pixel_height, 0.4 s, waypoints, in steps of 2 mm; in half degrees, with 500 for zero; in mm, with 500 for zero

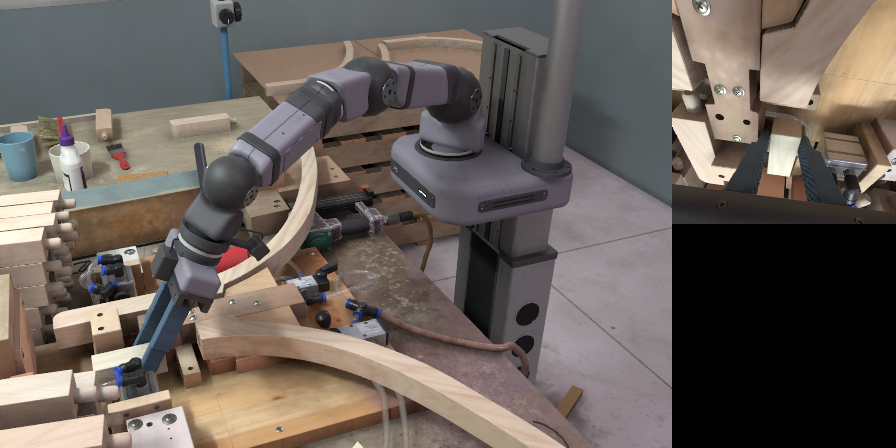R -263 635 788, -47 87 -17, 35 1 -94, 39. Camera 1530, 0 48 88, 100 0 0

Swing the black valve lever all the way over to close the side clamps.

R161319469497506497493
